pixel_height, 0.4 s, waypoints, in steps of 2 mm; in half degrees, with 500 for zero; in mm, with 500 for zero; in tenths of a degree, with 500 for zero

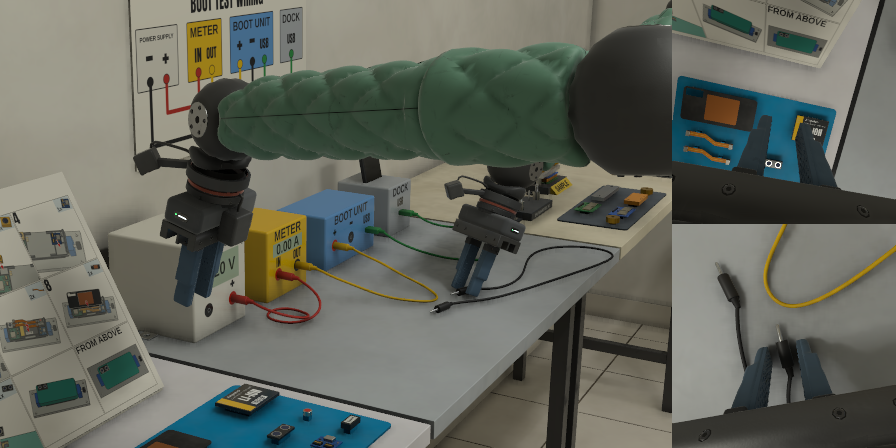R 212 573 1682, -36 91 -23, -54 0 84, 26. L -158 420 1208, -22 97 12, 49 0 87, 26. Base. Camera 1349, 0 27 96, 100 -1 0

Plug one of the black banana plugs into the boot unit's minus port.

R466284388500500500474 L193288465
